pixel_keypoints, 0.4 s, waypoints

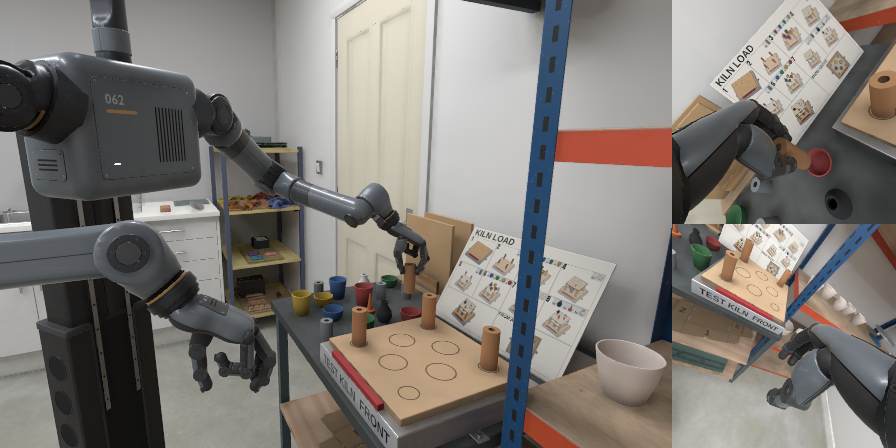R -146 215 538, 0 98 21, 99 -3 16, 50, tips 17 13 124, 27 80 125, 6 80 125, -13 40 67. L 206 124 1067, 1 98 20, -100 2 -4, 22, tips 16 -26 123, 25 -64 125, 6 -66 125, -14 -43 56. Base. Camera 498, 0 -98 -21

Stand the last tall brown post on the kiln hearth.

R390608500371732501418725499t500500500i500500500m500500500r500500499 L563513363555585367566585365t501486497i500506498m500508497r500500500 B500500500
